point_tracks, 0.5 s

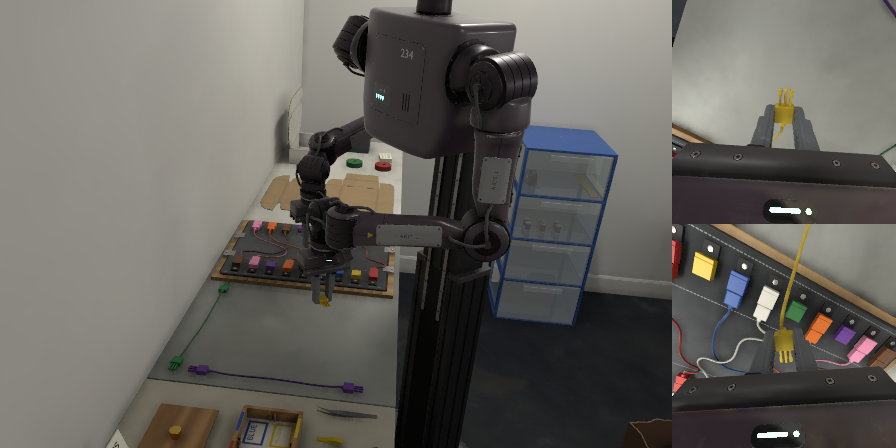R -68 48 1681, -6 91 42, -90 13 -41, 21. L -32 167 1426, -6 91 42, -91 13 -40, 21. Base. Camera 852, 6 -91 -42
0: (311.8, 200.0, 1.630)
1: (316.9, 239.8, 1.689)
2: (303.1, 242.0, 1.672)
10: (323.7, 249.1, 1.376)
11: (312.9, 297.1, 1.418)
12: (329.1, 294.0, 1.435)
base: (0.000, 0.000, 0.000)

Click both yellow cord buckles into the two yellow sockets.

0: (312.6, 199.4, 1.634)
1: (314.1, 239.8, 1.688)
2: (307.3, 240.9, 1.680)
10: (324.6, 247.9, 1.380)
11: (317.9, 295.2, 1.425)
12: (325.8, 293.7, 1.433)
base: (-0.061, -0.023, -0.237)
